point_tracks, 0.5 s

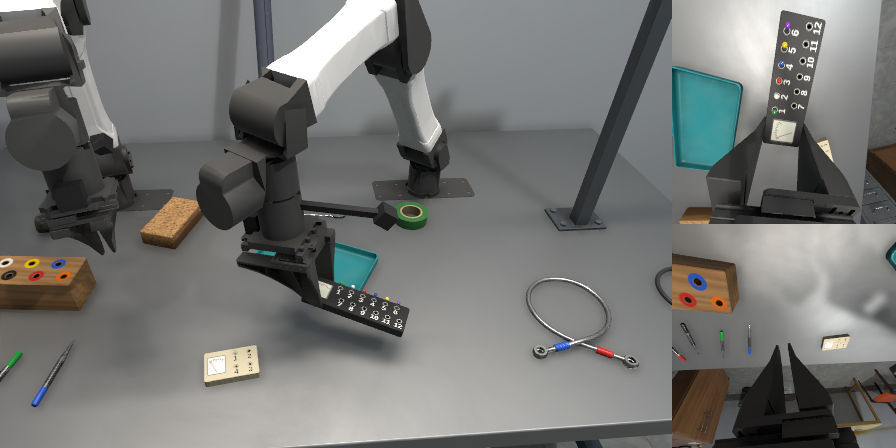R -303 27 644, 11 90 42, 95 -22 24, 12. L -17 86 653, 9 84 53, -33 53 -78, 44. Camera 548, 0 -79 -61
0: (75.7, 156.6, 0.594)
1: (92.8, 246.5, 0.640)
2: (118.3, 241.0, 0.648)
10: (311.9, 210.9, 0.589)
11: (313.4, 303.3, 0.628)
12: (330.3, 272.8, 0.678)

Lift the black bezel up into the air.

0: (141.3, 141.1, 0.647)
1: (155.2, 230.7, 0.664)
2: (178.2, 224.0, 0.679)
10: (322.9, 191.4, 0.578)
11: (321.3, 282.0, 0.626)
12: (322.3, 255.1, 0.670)
